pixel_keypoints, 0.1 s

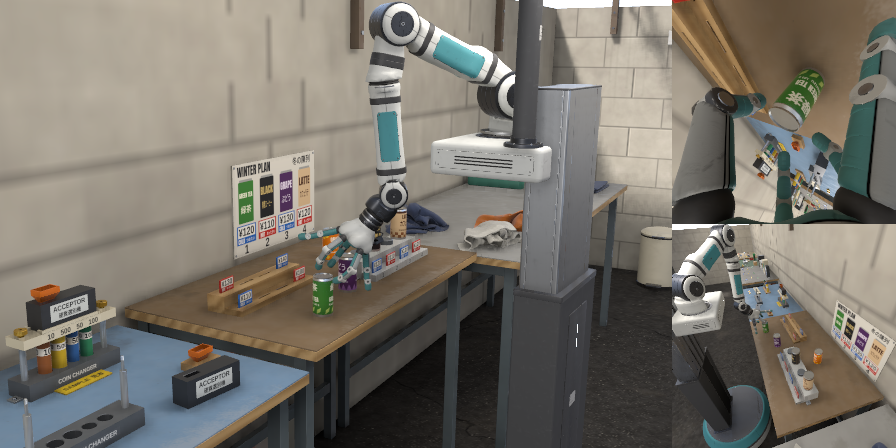R -14 112 1962, -63 75 22, -9 21 -97, 77, tips 0 -47 147, 112 -36 130, 27 38 147, -28 38 146, -106 -34 135. Base. Camera 656, 0 -98 -21

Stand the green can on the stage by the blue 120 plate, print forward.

R518525503491569504487586501t500500500i501500499m500500500r500500500l496499496
